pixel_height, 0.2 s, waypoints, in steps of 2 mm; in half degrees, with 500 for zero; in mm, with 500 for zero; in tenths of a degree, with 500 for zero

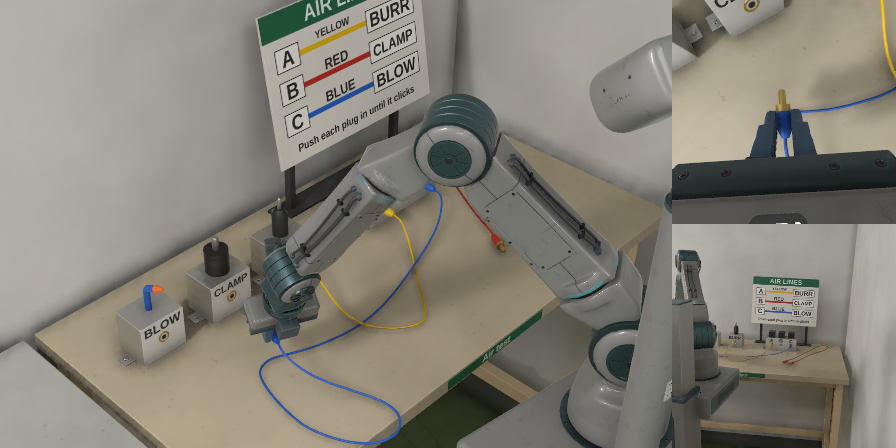R -106 1230 1386, -16 89 42, 93 0 36, 15. Base. Camera 2147, 0 59 81, 100 0 0

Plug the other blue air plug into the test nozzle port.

R239341456500481501485 B500500500
